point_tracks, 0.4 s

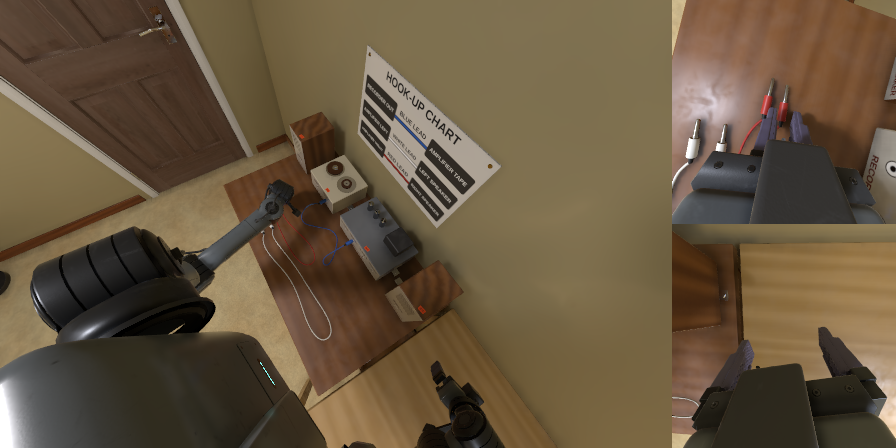R 310 429 602, 26 18 95, 66 68 -31, 94. L -240 -106 950, -28 0 96, 81 -53 24, 22. Base. Head 49 66. Camera 865, 0 -41 -91
0: (463.3, 410.4, 0.488)
1: (433.5, 364.2, 0.619)
2: (468.5, 402.5, 0.584)
10: (279.6, 194.5, 0.835)
11: (282.7, 195.6, 0.955)
12: (274.1, 200.5, 0.945)
base: (0.000, 0.000, 0.000)
head: (0.852, 1.149)

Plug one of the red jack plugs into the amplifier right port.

0: (463.3, 410.3, 0.488)
1: (433.5, 364.2, 0.619)
2: (468.4, 402.4, 0.584)
10: (279.9, 196.7, 0.859)
11: (282.9, 197.5, 0.979)
12: (274.5, 202.3, 0.969)
head: (0.850, 1.149)
